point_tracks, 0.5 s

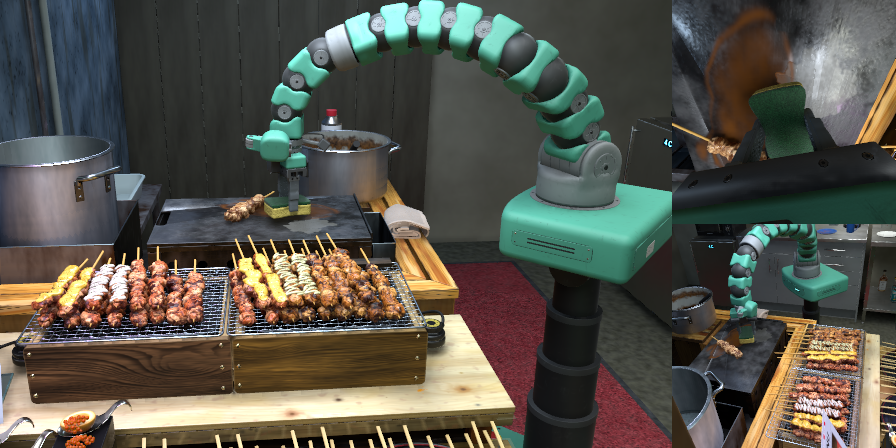R -110 -50 1554, -1 94 33, 42 31 -85, 52. Camera 639, 1 -94 -34
0: (286.6, 150.3, 1.514)
1: (281.8, 197.0, 1.585)
2: (293.2, 205.7, 1.523)

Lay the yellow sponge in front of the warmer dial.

0: (284.8, 145.7, 1.518)
1: (280.2, 192.3, 1.589)
2: (291.2, 200.8, 1.529)
